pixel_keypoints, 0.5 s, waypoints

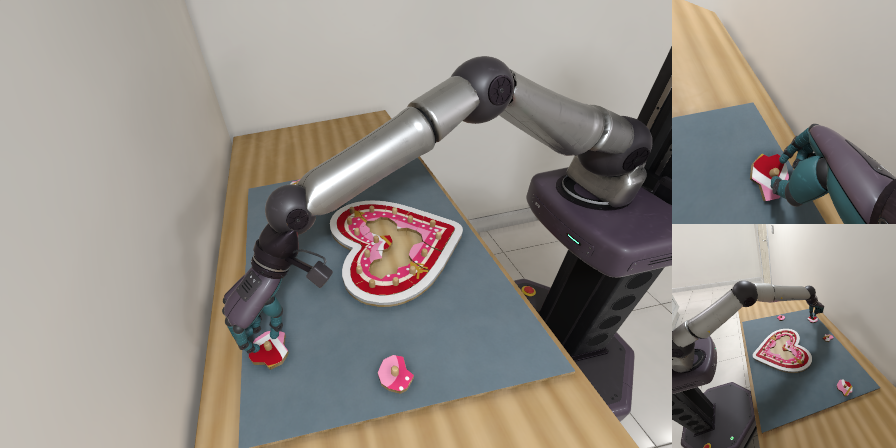R -123 196 588, 11 76 64, -78 47 -42, 11, tips 15 28 124, 15 66 126, 6 44 74, -10 40 66, -21 39 60. Base. Camera 561, -11 -76 -64

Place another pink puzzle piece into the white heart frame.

R411612517434670511425680519t500508500i501489500m500500500r500500500l500500500 B500500500
